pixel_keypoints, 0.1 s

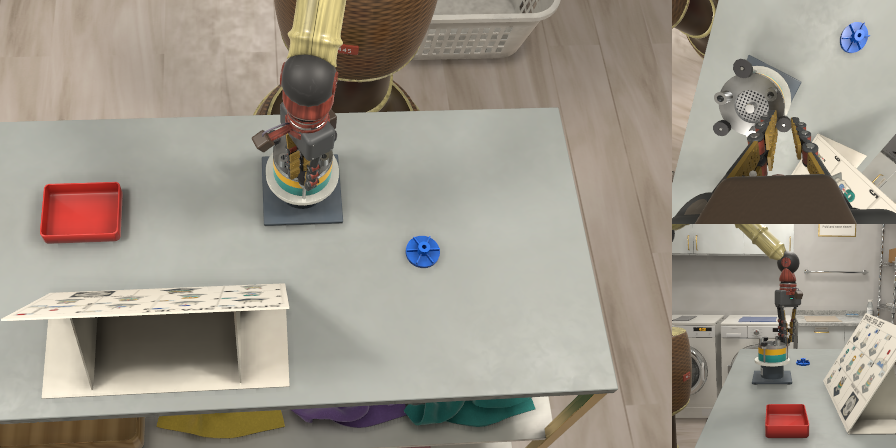R -53 -87 1566, -5 46 89, 53 77 -36, 22. Base. Camera 1522, 5 -45 -89

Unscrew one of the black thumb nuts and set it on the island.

R469367500460417497476430503 B500500500
